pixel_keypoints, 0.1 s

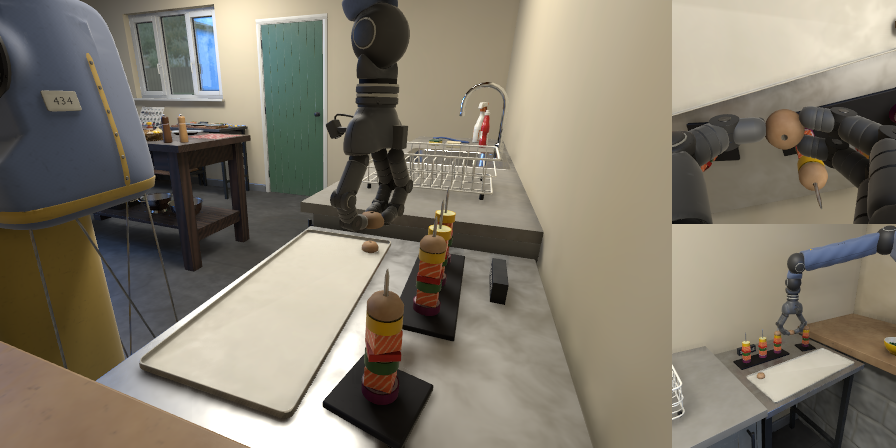R 55 -1 552, -1 94 34, 65 -25 72, 28, tips 0 -28 158, 15 23 159, -15 24 160. Camera 340, 1 -94 -34

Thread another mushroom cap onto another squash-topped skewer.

R565366534555482540564474522t500503499i500498499m500496499
